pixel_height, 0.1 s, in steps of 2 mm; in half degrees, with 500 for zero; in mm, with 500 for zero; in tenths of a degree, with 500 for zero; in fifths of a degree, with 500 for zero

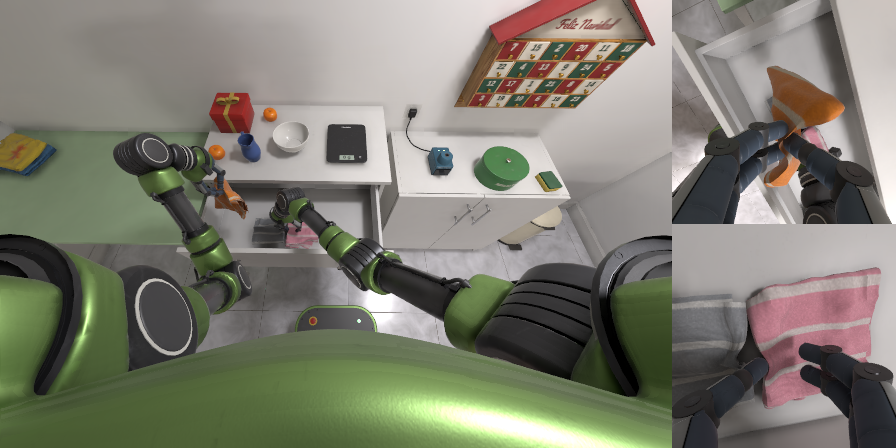R -188 870 399, 14 99 0, 99 -14 0, 29, tips 0 -24 145, 12 22 146, -12 22 147. L -366 581 401, 0 100 3, 48 -3 88, 0, tips 0 8 145, 12 -5 147, -12 -4 147. Base. Head 0 64. Camera 1683, 0 90 43, 100 0 0

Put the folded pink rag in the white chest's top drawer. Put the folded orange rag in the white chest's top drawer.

R290224421500500501499t500500500i500500500m500500500 L217188551t500480490i500517491m500514493 B500500500
